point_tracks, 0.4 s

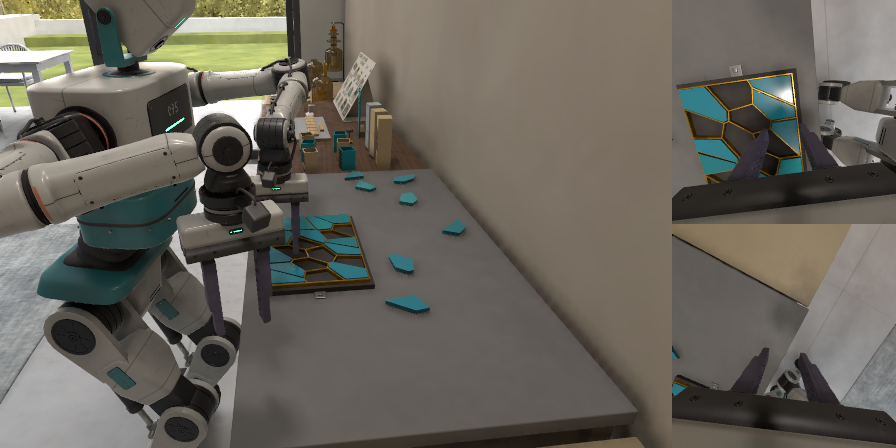R -134 134 683, 0 89 45, -90 19 -38, 55. L -123 53 1051, 0 89 45, -99 6 -11, 57. Base. Camera 568, 0 -89 -45
0: (232.8, 243.7, 0.629)
1: (266.3, 309.9, 0.697)
2: (215.0, 324.0, 0.669)
10: (276.1, 197.3, 0.997)
11: (261.7, 248.4, 1.046)
12: (296.6, 246.1, 1.055)
base: (0.000, 0.000, 0.000)

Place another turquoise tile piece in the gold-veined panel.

0: (232.8, 243.8, 0.629)
1: (266.3, 310.0, 0.698)
2: (215.0, 324.1, 0.669)
10: (280.8, 176.8, 1.060)
11: (264.7, 229.7, 1.093)
12: (301.9, 220.3, 1.135)
